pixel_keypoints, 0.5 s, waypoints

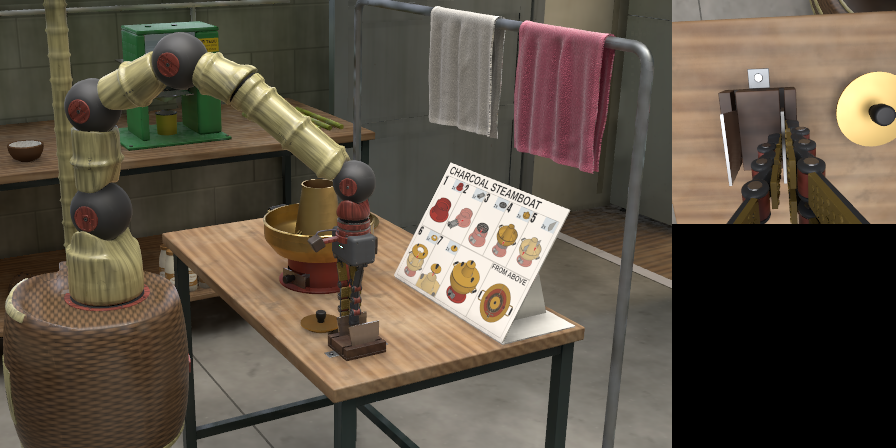R 32 182 1924, -1 95 32, -46 -29 84, 2. Base. Camera 1620, 0 -95 -31

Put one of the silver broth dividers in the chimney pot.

R515527498516613498512609496 B500500500
